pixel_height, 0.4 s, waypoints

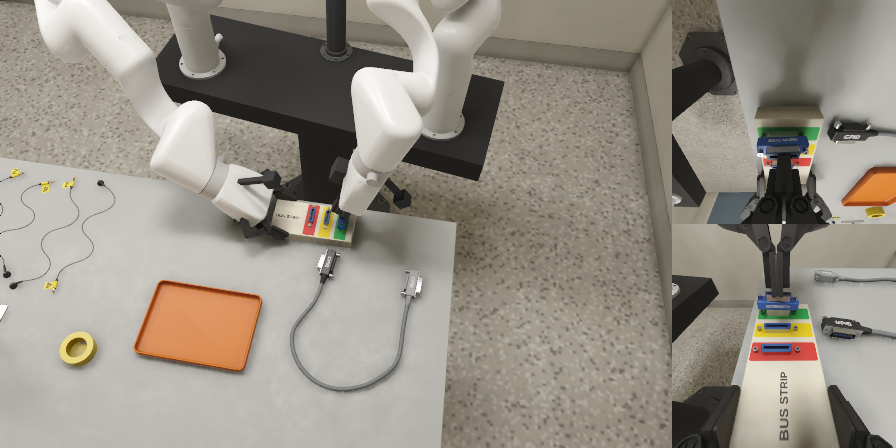R -113 961 617, 80 59 -14, -17 0 -99, 79. L 8 902 603, -34 94 4, -15 -2 -99, 0. Camera 987, 0 85 53, 100 0 0

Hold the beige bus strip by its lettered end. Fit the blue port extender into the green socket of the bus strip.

R283215026500500500490 L341206069502501500500
